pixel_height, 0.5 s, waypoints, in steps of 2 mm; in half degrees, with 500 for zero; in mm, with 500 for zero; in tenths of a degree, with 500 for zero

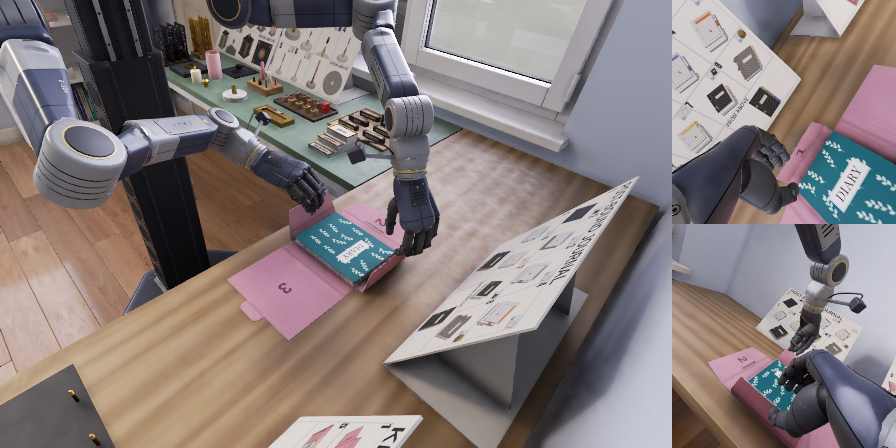R -32 495 666, 44 90 -2, 80 -41 -43, 31, tips 16 24 125, 21 70 125, 4 70 125, -12 70 122, -28 73 109. L 143 495 550, -11 96 25, -38 -27 88, 31, tips 15 -24 124, 21 -71 125, 4 -70 125, -12 -70 121, -28 -72 110. Base. Camera 1324, 3 64 77, 100 -5 0

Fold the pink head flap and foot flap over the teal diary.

R306201415500518523499t499502500i500500500m500500500r500500500l500500500 L394239413500500501499t500499501i500500500m500500500l500500500 B500500500
